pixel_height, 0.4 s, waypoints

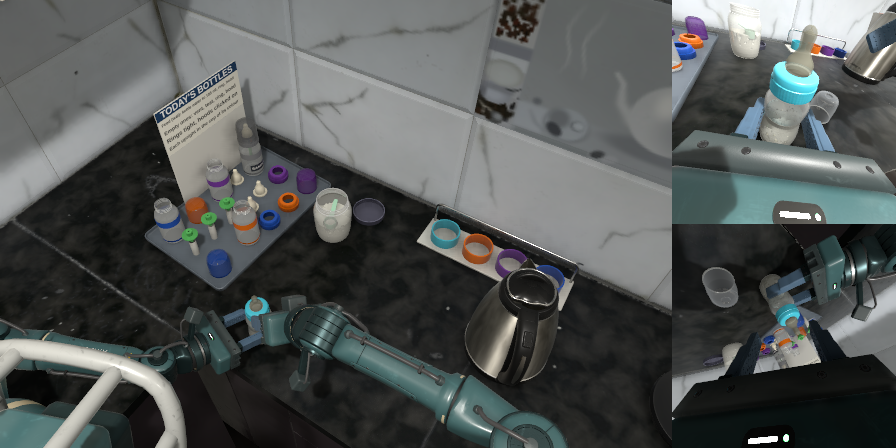R -124 843 489, -45 72 53, -89 -29 -35, 68. L -174 949 542, 78 24 57, 59 0 -81, 50. Base. Camera 998, -2 77 64, 100 2 0

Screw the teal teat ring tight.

R259292180449534484500 L259322045499500501493
